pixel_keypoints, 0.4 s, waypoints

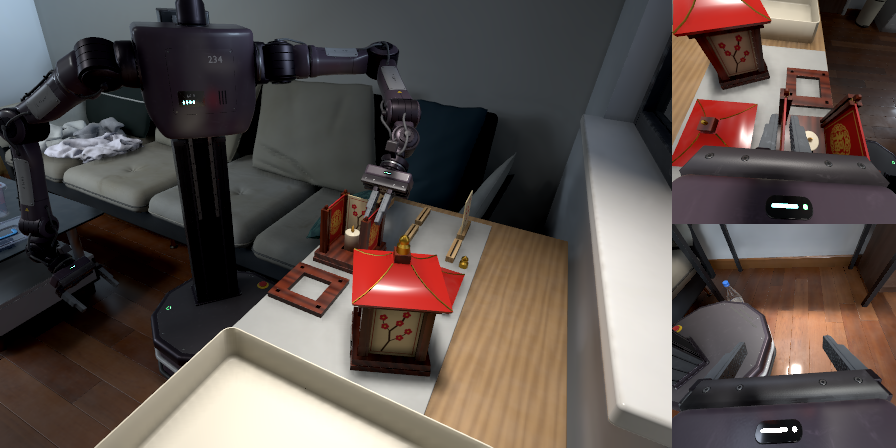R -711 213 1195, 74 67 8, -32 46 -83, 110. L 86 -15 920, -38 89 -25, -89 -27 38, 16. Base. Camera 1338, 5 -87 -50

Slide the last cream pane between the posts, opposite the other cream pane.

R232565500281586500245625500 L557412502532474503546480503 B500500500
